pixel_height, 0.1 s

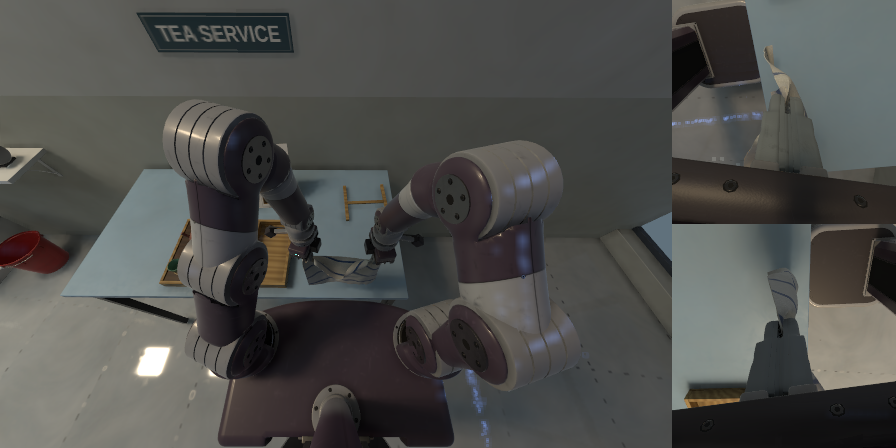R 126 642 285, 0 100 1, 13 1 -99, 2. L -89 645 298, 0 100 0, 31 0 95, 2. Base. Head 0 57. Camera 910, 0 84 54, 100 0 0

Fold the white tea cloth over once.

R382260305499509500498 L305259300499478501501 B500500500
